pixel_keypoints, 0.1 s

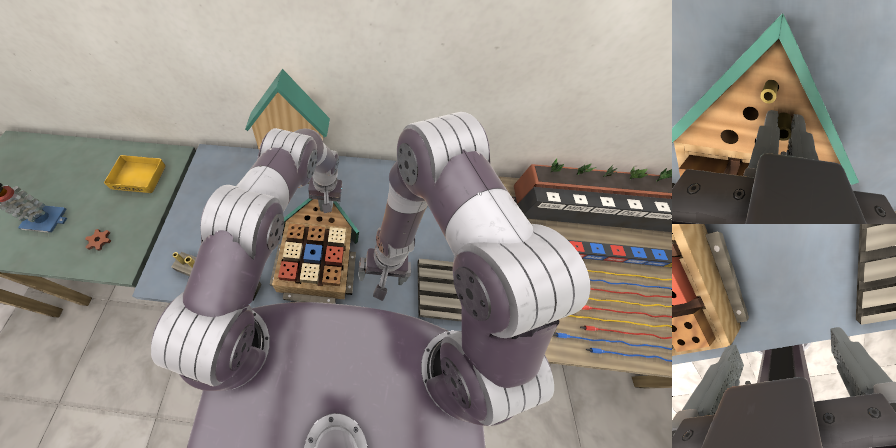R 120 140 819, 0 49 87, 99 10 -5, 94. L -32 -57 1002, -1 48 88, 99 10 -5, 14. Base. Camera 1760, 0 -49 -87

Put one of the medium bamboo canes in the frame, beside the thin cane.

R550551500 L488440502496474501482472502 B500500500
